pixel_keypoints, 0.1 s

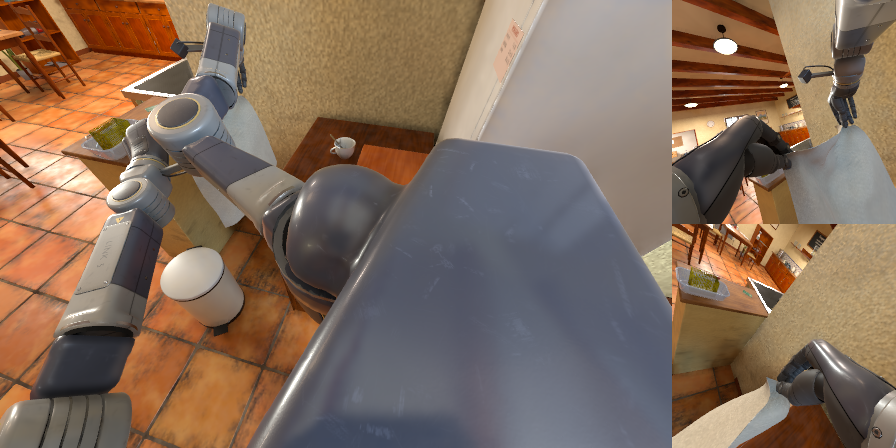R -307 -386 730, -10 48 87, -44 -81 39, 0, tips 13 43 124, 17 56 125, 3 54 125, -12 48 122, -27 50 109. L -361 -189 565, -8 -27 96, 45 85 28, 0, tips 11 -42 125, 22 -52 126, 4 -53 128, -12 -47 122, -28 -48 110. Camera 619, 0 -64 -76

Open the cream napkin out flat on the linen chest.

R381236500394305501391299500t506530485i504482493m502491496r500500500l500500500 L305369499343381499338368499t509459479i497520490m501516492r500500500l500499500
